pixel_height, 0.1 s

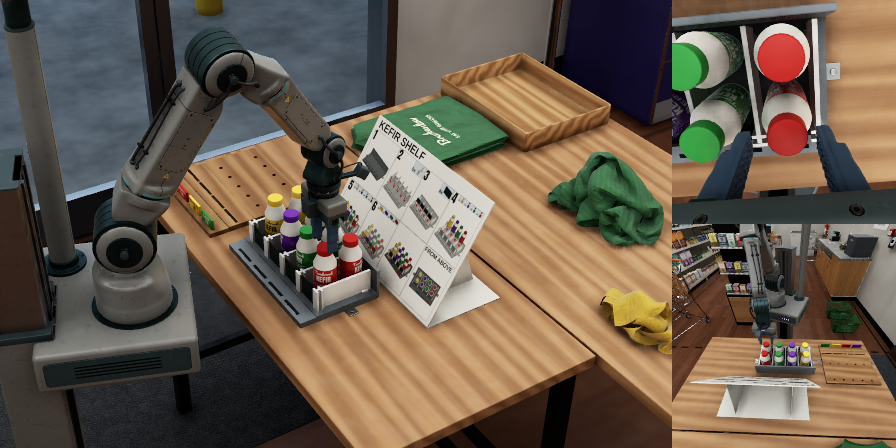R -28 1295 1779, 0 100 0, 52 0 -85, 50. Base. Camera 1438, 0 58 82, 100 0 0

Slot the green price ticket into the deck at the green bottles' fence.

R314219181500500500503
